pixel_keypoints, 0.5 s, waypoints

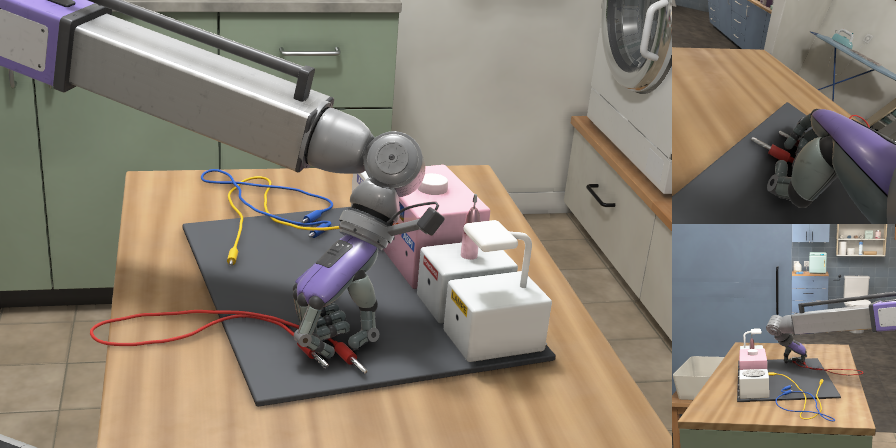R 7 151 1202, 13 96 23, -86 23 -46, 5, tips 17 30 104, 18 65 105, 6 36 87, -8 31 78, -18 32 71. Base. Camera 675, 4 -90 -44

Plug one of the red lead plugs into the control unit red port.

R491548501513693500498701502t500505500i501495499m500501500r500500500l500500500 B500500500
